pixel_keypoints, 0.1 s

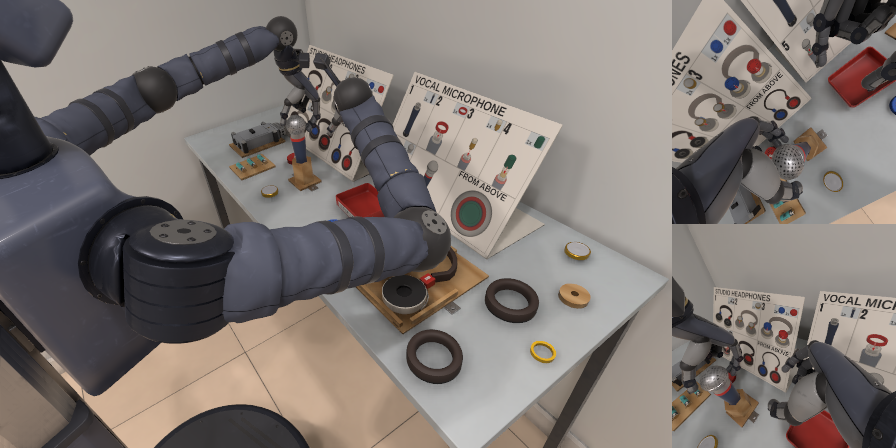R 9 -233 974, -43 33 84, 67 -51 54, 29, tips 15 16 124, 15 78 126, 6 44 74, -10 40 66, -22 39 60. L -103 -264 1075, -35 83 43, -79 -1 -61, 61, tips 15 -8 124, 24 -84 125, 6 -84 126, -10 -41 62, -21 -40 56. Base. Camera 637, -9 -78 -62

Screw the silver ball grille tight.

R527310500495360498511347502t500499500m499500500r500500500l500500500 L469279516452348494468351506t499499500i500499500m500500500r500500503l500500502 B500500500
